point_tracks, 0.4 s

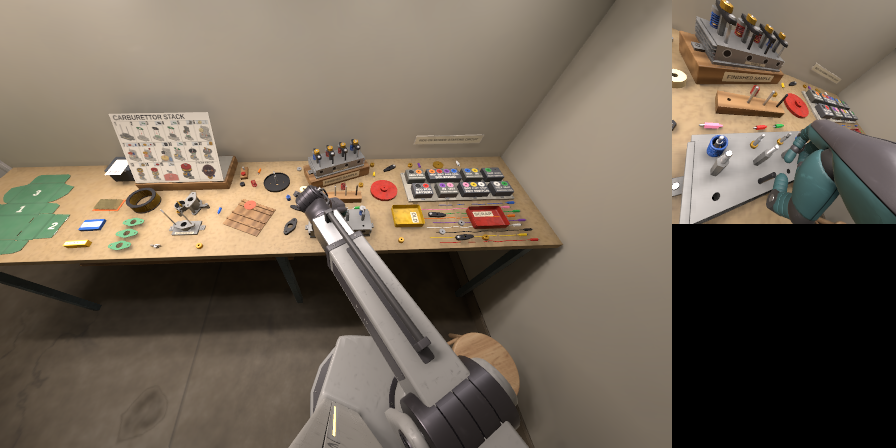R -16 -25 890, -2 59 80, 70 -57 44, 3, tips 18 31 104, 18 64 105, 7 35 83, -8 31 78, -18 32 69. Base. Camera 1678, 0 -58 -82
0: (331.4, 195.8, 0.793)
1: (329.0, 218.4, 0.885)
2: (333.1, 215.1, 0.895)
3: (0.018, 0.031, 0.104)
4: (0.018, 0.064, 0.105)
5: (0.007, 0.035, 0.083)
6: (-0.008, 0.031, 0.078)
7: (-0.018, 0.032, 0.069)
base: (0.000, 0.000, 0.000)

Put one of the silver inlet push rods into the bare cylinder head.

0: (331.4, 191.0, 0.788)
1: (329.2, 214.2, 0.879)
2: (333.1, 210.9, 0.890)
4: (0.018, 0.065, 0.105)
5: (0.006, 0.036, 0.087)
7: (-0.018, 0.032, 0.071)
